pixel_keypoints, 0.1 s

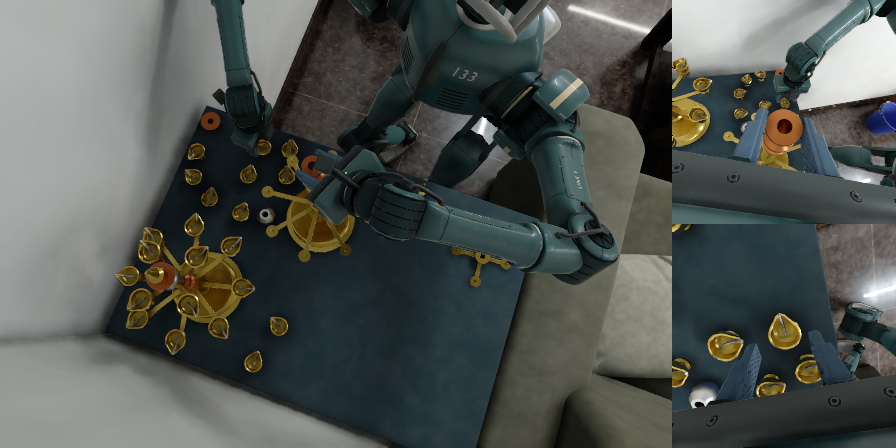R -186 -202 1113, 0 20 98, 42 -89 18, 54. L -38 -93 743, -56 -37 74, 68 -72 15, 36. Base. Camera 1120, 0 -20 -98

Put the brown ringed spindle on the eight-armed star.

R416346503418396503430357503 L519449505480407501472420508 B500500500
